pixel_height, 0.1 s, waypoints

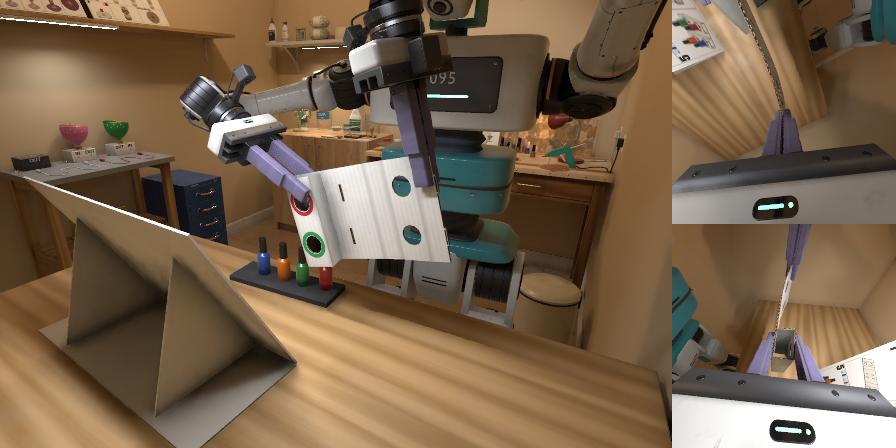R -42 167 604, 74 49 -46, -55 5 -83, 34. L 115 122 497, 25 96 -10, 75 -12 65, 2. Camera 413, 0 35 94, 100 0 0

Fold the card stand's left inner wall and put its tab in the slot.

R310188245499496503491 L415182284511549498498
